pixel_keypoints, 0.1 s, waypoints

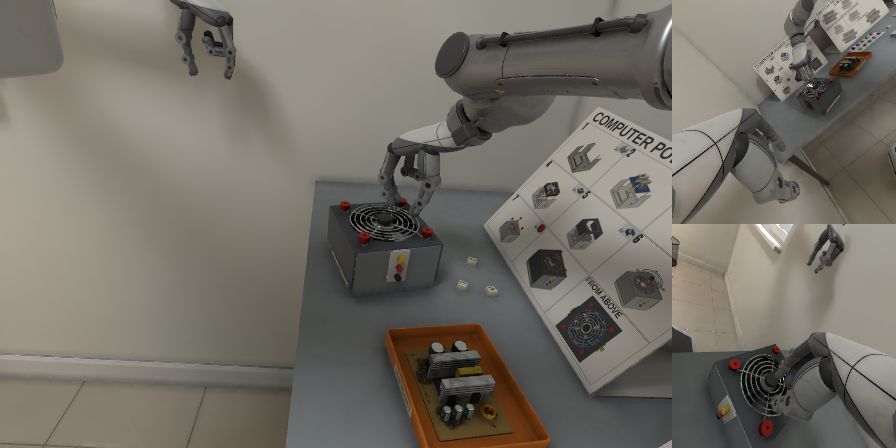R 108 -35 670, -9 84 53, -70 -43 56, 24, tips 15 31 134, 26 71 136, 7 71 135, -11 44 71. L -236 -289 793, -7 86 50, -99 -10 5, 31, tips 13 -18 134, 16 -84 136, 7 -47 80, -11 -43 71. Base. Camera 438, 7 -86 -50

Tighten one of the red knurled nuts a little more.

R595359491593476495563462483t500500500i500500500m500500500r500500500 L368161500362267500385270501t500500500i500500500m500500500r500500499 B501500500
